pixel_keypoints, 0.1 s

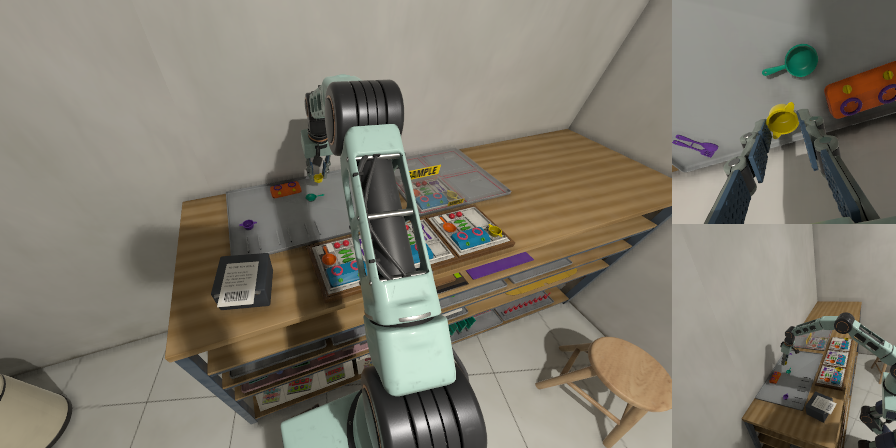R -62 -174 919, -8 43 90, -97 19 -17, 33. Base. Camera 603, 0 -71 -70

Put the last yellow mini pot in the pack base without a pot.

R498396464501431467489434466 B500500500
